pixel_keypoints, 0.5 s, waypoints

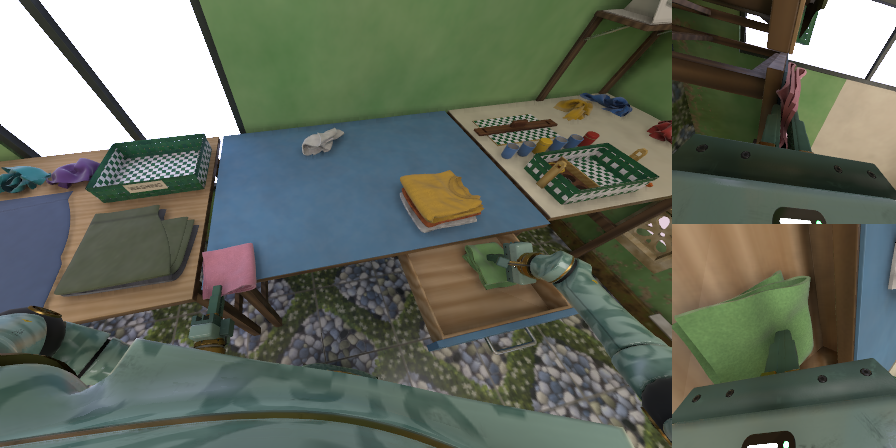R 506 109 727, -10 0 100, -13 -99 -1, 0. L -307 178 589, -15 -79 60, 0 -61 -80, 10. Base. Head 9 54. Camera 1370, 0 -58 -81

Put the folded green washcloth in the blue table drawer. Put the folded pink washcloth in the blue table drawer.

R683546524650543521650530519 L373674497381596505384601494 B500500500
